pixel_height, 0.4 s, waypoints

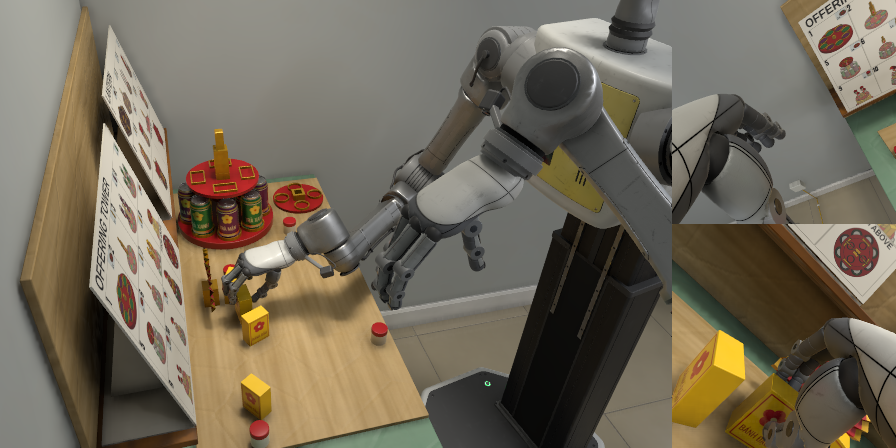R -166 880 940, -42 91 -4, -85 -41 -35, 36, tips 14 24 134, 26 76 135, 7 77 135, -11 43 72. L 124 433 514, 0 100 0, 90 0 43, 104, tips 9 10 133, 25 -112 135, 7 -113 135, -11 -113 131. Base. Camera 948, 2 59 81, 100 -4 0

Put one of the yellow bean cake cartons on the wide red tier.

R243297064500500500488t501505500i500492500m500493500r500500500 L429269515 B500500501
